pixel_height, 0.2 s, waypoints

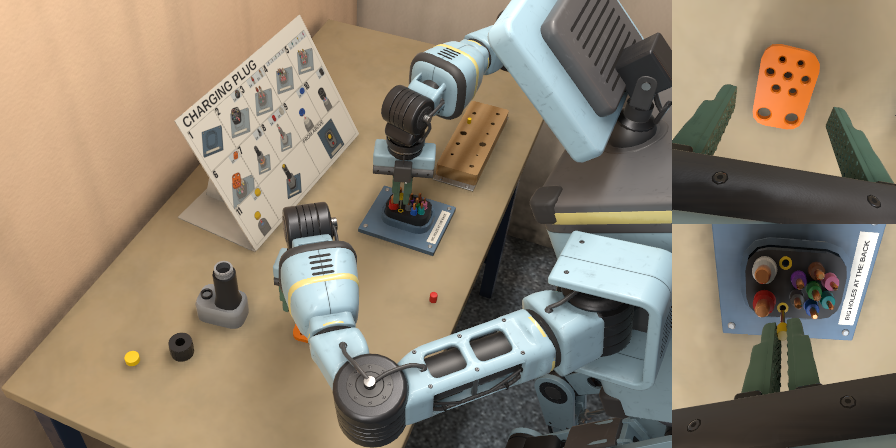R 128 1001 1061, 1 100 1, 99 -1 -13, 8. L -43 1046 821, 0 100 1, -96 0 26, 76. Base. Camera 1091, 0 71 70, 100 0 0

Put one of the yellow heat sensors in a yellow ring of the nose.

R400197085500500500492
